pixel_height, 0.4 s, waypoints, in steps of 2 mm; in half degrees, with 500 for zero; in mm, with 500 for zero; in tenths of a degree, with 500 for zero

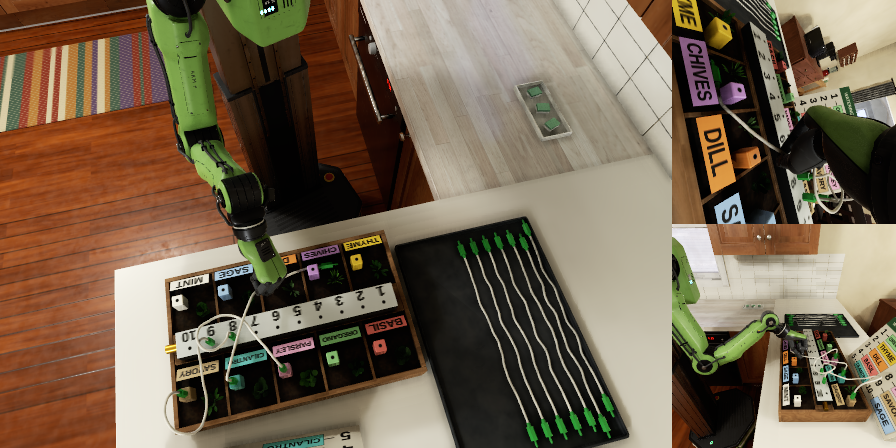R -178 886 274, -34 88 -34, 71 0 -71, 0, tips 15 43 124, 17 53 125, 6 44 64, -10 42 57. Base. Camera 1934, -2 90 43, 100 2 0

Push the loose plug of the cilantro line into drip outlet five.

R260284534500500500500t501509497i502491497m500501499r500500499 B500500500
